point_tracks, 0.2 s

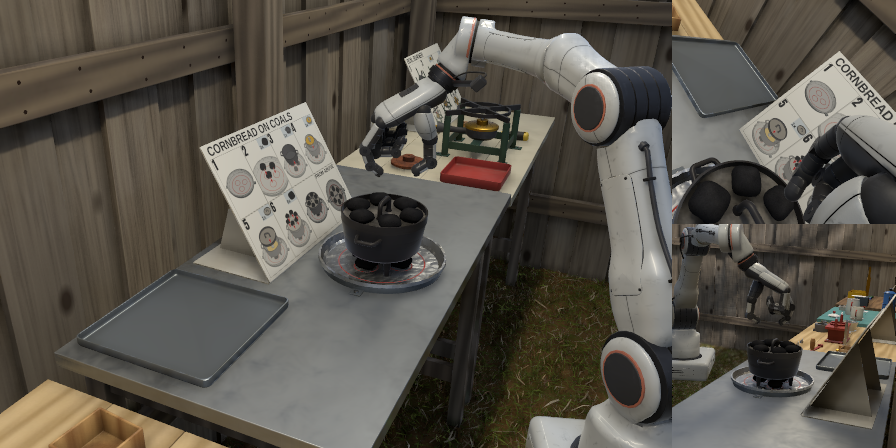R 125 -104 1271, -2 91 42, -100 1 -6, 34, tips 22 29 162, 22 106 165, 9 62 105, -14 57 93, -30 56 84. Base. Camera 638, 2 -91 -42
0: (400.5, 114.1, 1.220)
1: (409.7, 172.0, 1.273)
2: (383.5, 172.0, 1.269)
3: (0.022, 0.029, 0.162)
4: (0.022, 0.106, 0.165)
5: (0.009, 0.062, 0.105)
6: (-0.014, 0.057, 0.093)
7: (-0.030, 0.056, 0.084)
base: (0.000, 0.000, 0.000)

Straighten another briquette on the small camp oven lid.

0: (404.0, 100.5, 1.251)
1: (417.2, 157.5, 1.304)
2: (383.1, 157.5, 1.300)
3: (0.023, 0.013, 0.177)
4: (0.021, 0.120, 0.178)
